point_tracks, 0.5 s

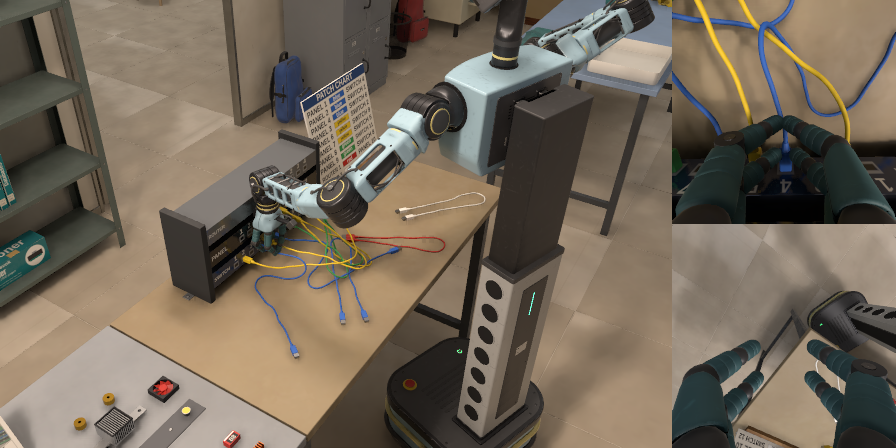R 595 -348 2160, 0 81 59, 4 59 -81, 44, tips 19 -30 131, 19 30 131, -19 30 131, -19 -30 131. L -181 67 1863, 0 81 59, -56 49 -67, 0, tips 19 5 132, 19 -7 132, -19 -10 130, -19 13 131. Base. Camera 1219, 0 -81 -59
0: (526.0, 80.2, 2.089)
1: (517.0, 110.5, 2.186)
2: (522.3, 119.6, 2.134)
3: (0.019, -0.030, 0.131)
4: (0.019, 0.030, 0.131)
5: (-0.019, 0.030, 0.131)
6: (-0.019, -0.030, 0.131)
10: (267.2, 211.6, 1.793)
11: (267.6, 248.8, 1.856)
12: (272.1, 245.2, 1.870)
13: (0.019, 0.005, 0.132)
14: (0.019, -0.007, 0.132)
15: (-0.019, -0.010, 0.130)
16: (-0.019, 0.013, 0.131)
base: (0.000, 0.000, 0.000)

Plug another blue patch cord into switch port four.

0: (525.4, 80.1, 2.089)
1: (516.4, 110.4, 2.186)
2: (521.7, 119.6, 2.134)
4: (0.019, 0.031, 0.131)
10: (280.6, 198.8, 1.751)
11: (275.8, 241.0, 1.802)
12: (289.5, 229.9, 1.842)
13: (0.019, 0.029, 0.131)
14: (0.019, -0.029, 0.130)
15: (-0.019, -0.028, 0.131)
16: (-0.019, 0.028, 0.131)
